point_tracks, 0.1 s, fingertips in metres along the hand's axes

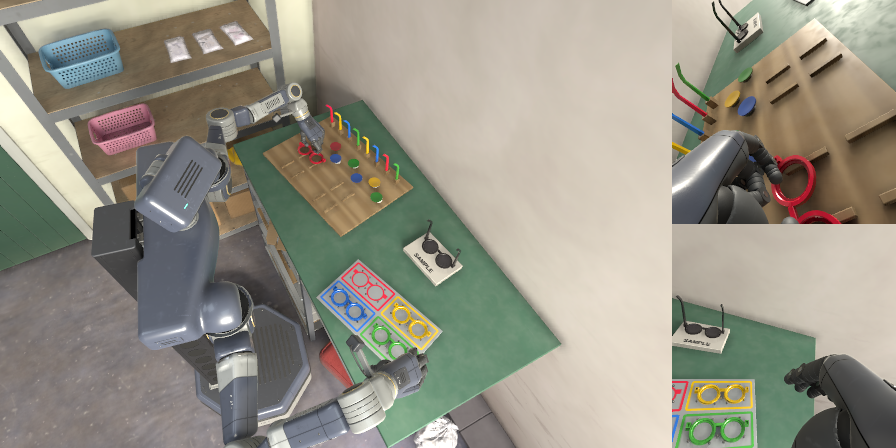R 127 313 952, -10 20 98, 95 -28 15, 96, tips 15 -12 123, 21 106 124, 4 106 125, -13 107 122, -28 104 102. L -97 -297 1676, 0 55 83, -72 -58 38, 19, tips 17 -23 107, 17 -71 108, 6 -43 74, -10 -41 66, -21 -39 60. Base. Camera 1274, 0 -55 -83
0: (404.7, 368.2, 0.835)
1: (367.1, 369.3, 0.943)
2: (414.5, 352.3, 0.961)
3 thumb: (0.015, -0.012, 0.123)
4 index: (0.021, 0.106, 0.124)
5 middle: (0.004, 0.106, 0.125)
6 ring: (-0.013, 0.107, 0.122)
7 little: (-0.028, 0.104, 0.102)
10: (309.1, 126.2, 1.576)
11: (307.2, 146.1, 1.683)
12: (314.0, 151.1, 1.668)
13 thumb: (0.017, -0.023, 0.107)
14 index: (0.017, -0.071, 0.108)
15 middle: (0.006, -0.043, 0.074)
16 ring: (-0.010, -0.041, 0.066)
17 little: (-0.021, -0.039, 0.060)
base: (0.000, 0.000, 0.000)

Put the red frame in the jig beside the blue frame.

0: (404.7, 368.2, 0.835)
1: (367.2, 369.3, 0.943)
2: (414.5, 352.2, 0.961)
10: (308.9, 127.2, 1.581)
11: (307.0, 147.0, 1.689)
12: (313.8, 152.0, 1.673)
13 thumb: (0.017, -0.024, 0.107)
16 ring: (-0.010, -0.040, 0.066)
17 little: (-0.022, -0.039, 0.060)
